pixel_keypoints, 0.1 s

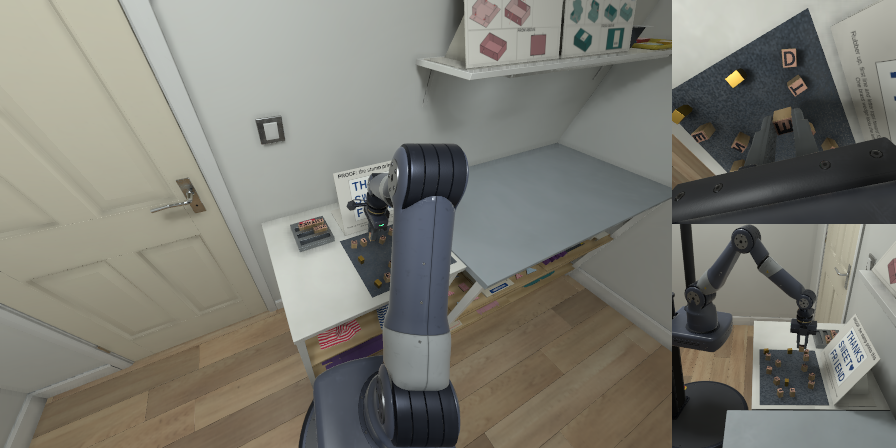R 134 37 832, 0 69 72, -22 -70 67, 21. Base. Camera 702, 0 -71 -70

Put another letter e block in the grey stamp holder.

R522474515520512524518506507 B500500500
